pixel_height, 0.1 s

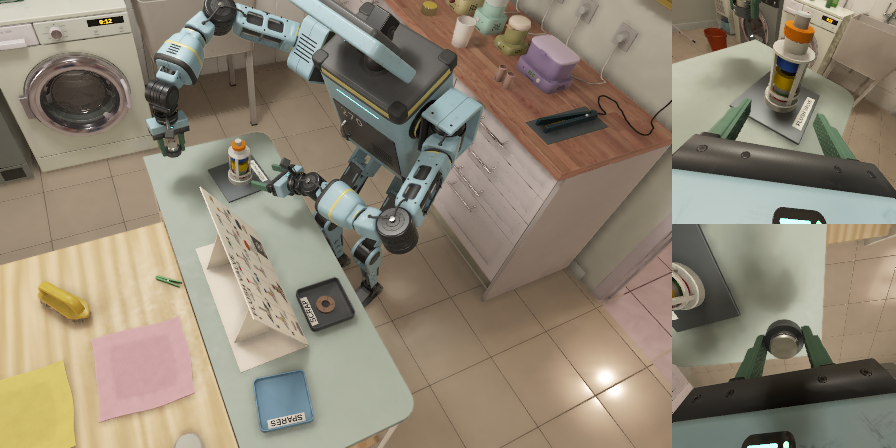R -392 1115 1152, 0 100 0, -85 0 -52, 48. L -100 1150 1101, -75 40 53, 58 1 81, 88. Base. Camera 1241, 8 78 62, 99 -11 0

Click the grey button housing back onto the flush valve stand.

R181139165500496500492 L265175090 B500500500
